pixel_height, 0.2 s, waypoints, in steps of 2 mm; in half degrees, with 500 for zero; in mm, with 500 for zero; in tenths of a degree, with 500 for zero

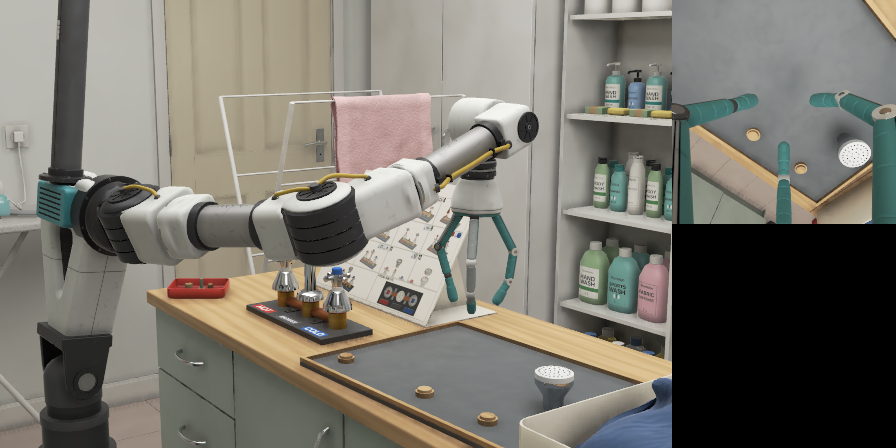R 223 407 1506, -1 100 1, 73 1 -69, 67, tips 0 -40 199, 35 20 200, -35 20 199. Base. Camera 1430, 0 18 98, 100 1 0

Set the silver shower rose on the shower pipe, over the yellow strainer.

R512321502499486499501t500499500i500500500m500500500 B500500500
